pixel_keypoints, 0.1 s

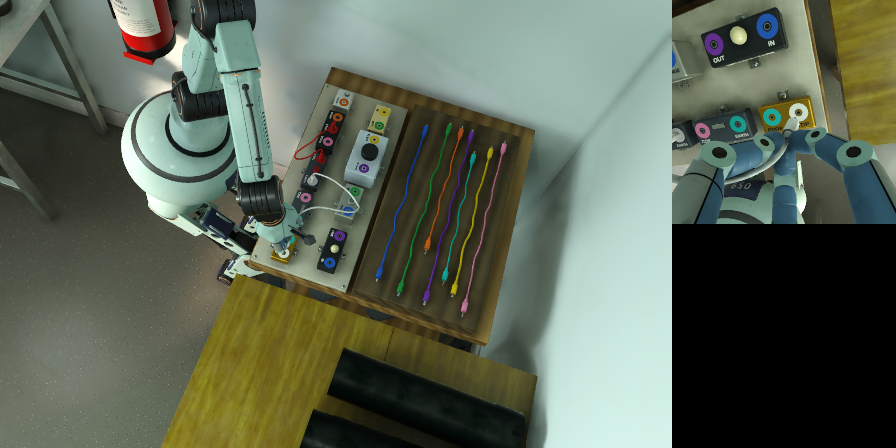R -118 27 1395, 10 32 94, -89 46 -7, 0, tips 0 -8 146, 10 7 146, -3 3 145. Base. Camera 2196, 8 -42 -90

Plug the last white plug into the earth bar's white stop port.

R436495514448518513443522513t500506497i494495496m503497498 B500500500
